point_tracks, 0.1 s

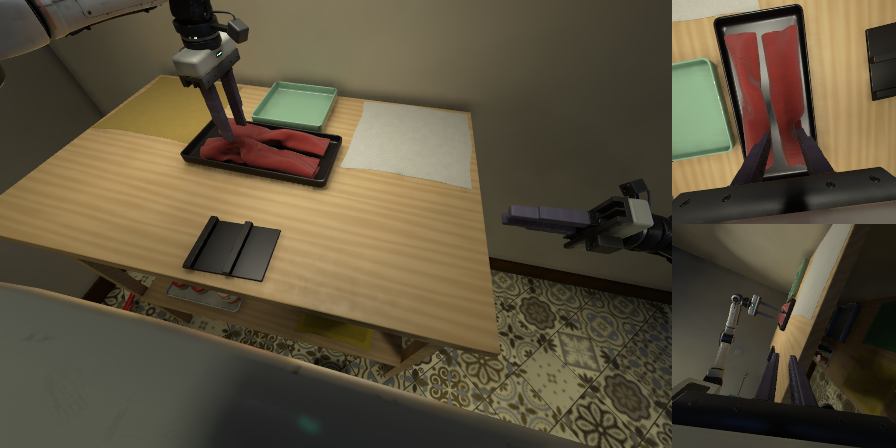R 336 -16 490, -96 -15 22, 14 41 90, 18. L -231 -220 586, 0 58 81, -25 79 -56, 49. Base. Head 14 54. Camera 423, 0 -58 -81
0: (586.0, 224.0, 0.464)
1: (516.8, 210.0, 0.473)
2: (507.2, 218.8, 0.507)
10: (212.7, 70.2, 0.489)
11: (225.8, 135.4, 0.567)
12: (240.2, 118.0, 0.606)
base: (0.000, 0.000, 0.000)
head: (0.251, 0.948)

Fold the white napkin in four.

0: (586.3, 223.9, 0.464)
1: (517.0, 209.9, 0.473)
2: (507.4, 218.7, 0.507)
10: (210.9, 64.8, 0.481)
11: (224.5, 131.8, 0.559)
12: (238.8, 114.2, 0.598)
